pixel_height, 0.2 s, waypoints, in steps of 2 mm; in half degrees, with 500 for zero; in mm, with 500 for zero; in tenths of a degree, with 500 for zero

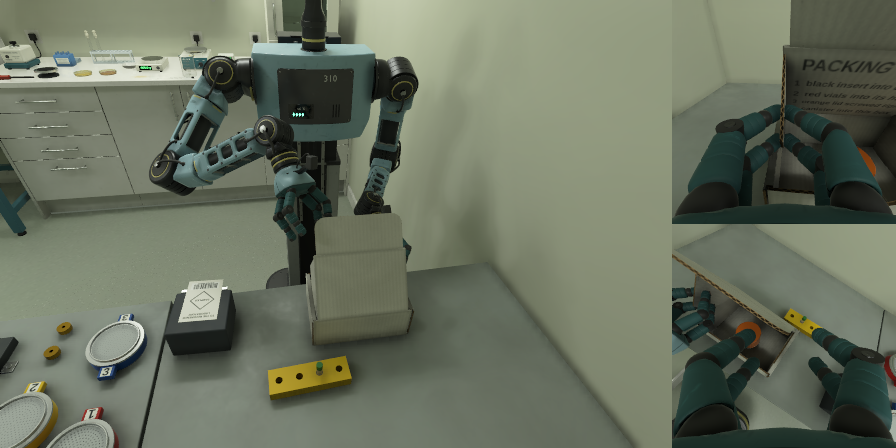R -38 439 562, 39 65 -65, -72 -23 -66, 58, tips 18 -37 131, 19 37 131, -19 37 131, -19 -37 131. L 158 550 563, 22 11 -97, -97 -1 -23, 0, tips 18 5 130, 19 -7 130, -19 -7 131, -19 5 130. Base. Camera 1469, 2 60 80, 100 -4 0

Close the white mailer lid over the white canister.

R324206544493465534501t500500499i500501500m500501500r500500499 L395267460500500500500t500472481i500538467m500540464r500463468 B500500500
